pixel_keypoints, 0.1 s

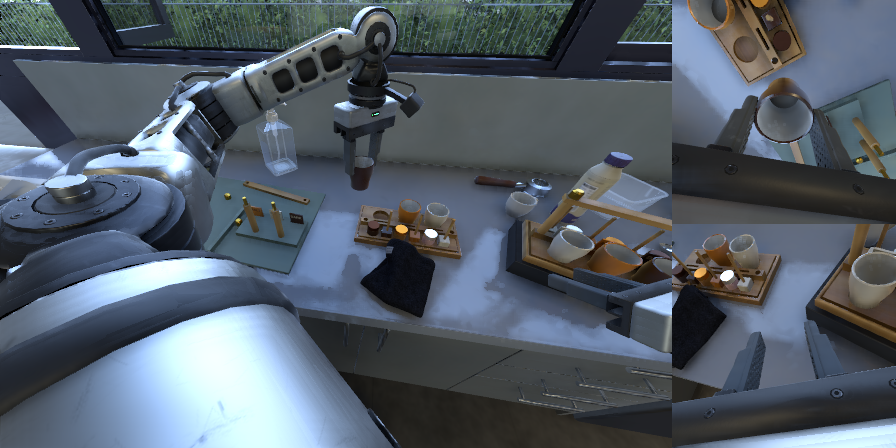R 377 89 359, -19 -15 97, 97 -16 16, 41. L 54 -127 474, 0 71 70, -81 41 -42, 52. Base. Head 48 45. Camera 438, 0 -71 -71

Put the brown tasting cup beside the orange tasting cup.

R861646496718586497749574497 L549332566531423562550410551 B500500500
